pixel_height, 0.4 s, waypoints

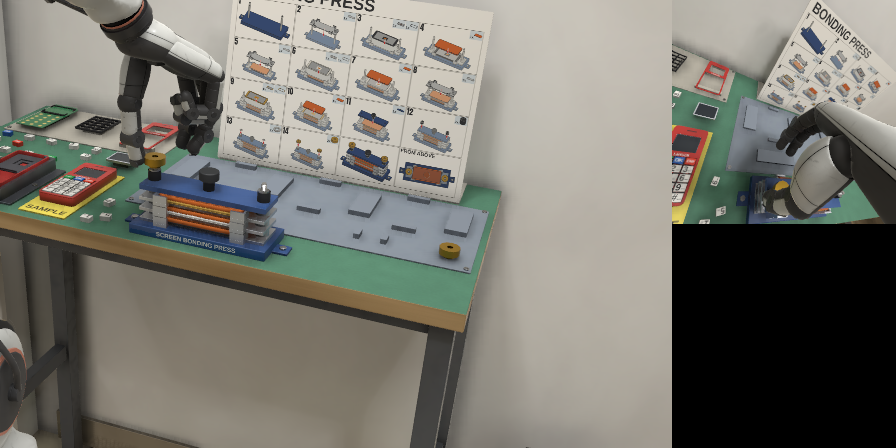R -202 418 1095, 0 100 -1, 64 1 77, 69, tips 20 16 177, 34 106 178, 9 106 178, -14 57 94, -31 55 85. Base. Camera 523, 4 43 90, 100 -9 0

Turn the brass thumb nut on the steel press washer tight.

R189145104501500500485t503516500i500500500m500500500r500500499l501500500 B500500500
